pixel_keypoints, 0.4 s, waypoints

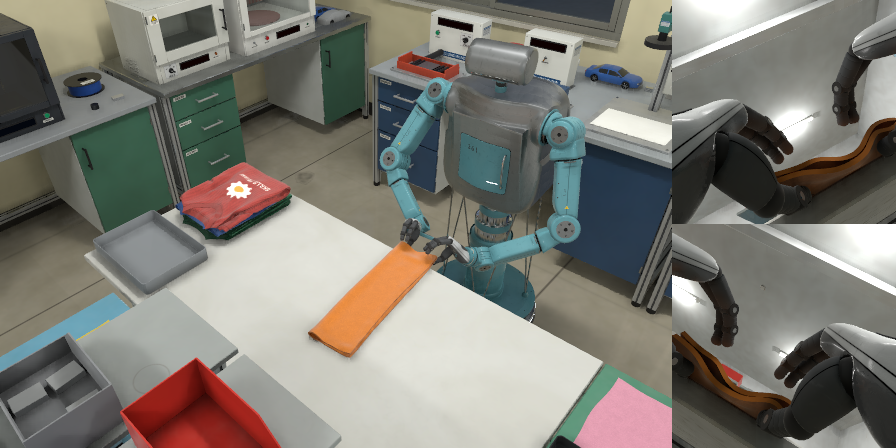R 234 65 1858, -39 66 -64, -9 -72 -69, 38, tips 15 20 125, 21 73 126, 4 73 125. L 300 102 1802, -91 36 -21, 15 76 63, 39, tips 15 -20 124, 21 -74 125, 5 -73 125. Base. Camera 1204, -4 -80 -60

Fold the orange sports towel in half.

R579492499568534498568522504t500510500i500489500m500491500 L623525500591554499589540504t500494500i500507500m500509500 B500500500
